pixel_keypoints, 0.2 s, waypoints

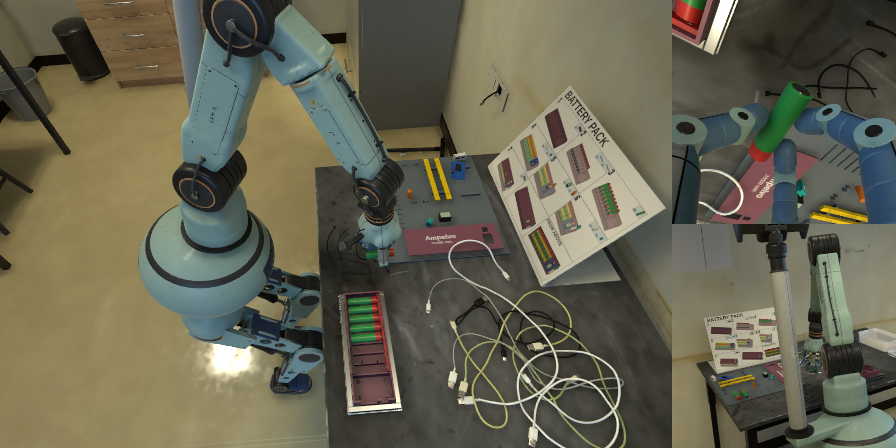R 102 62 968, 10 54 83, -9 -83 55, 21, tips 0 -21 146, 14 9 144, -15 10 145. Base. Camera 880, -5 -64 -77

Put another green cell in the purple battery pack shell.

R536568410537617421535599415t500506498i500497500m501497499 B500500500
